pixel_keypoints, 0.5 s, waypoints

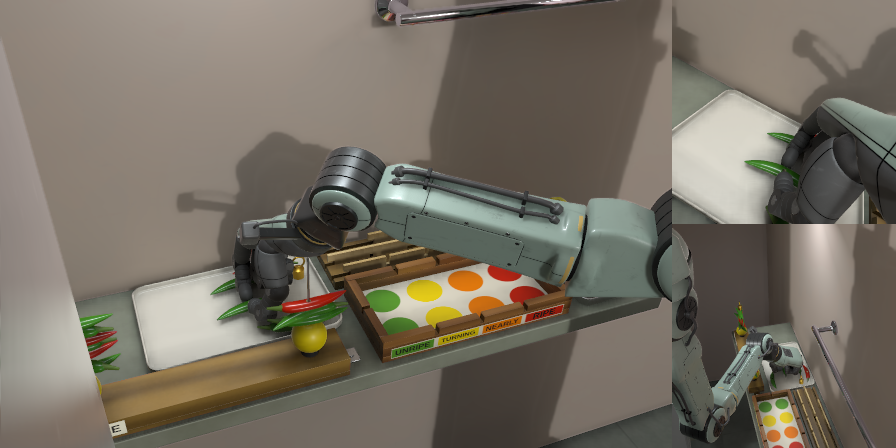R -110 109 885, -23 88 41, -44 -47 77, 0, tips 22 42 129, 24 70 130, 8 53 82, -13 49 73. Camera 1296, 1 -82 -57

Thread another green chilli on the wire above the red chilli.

R442431422424570430420559428t501505497i501495498m500501494r500502496
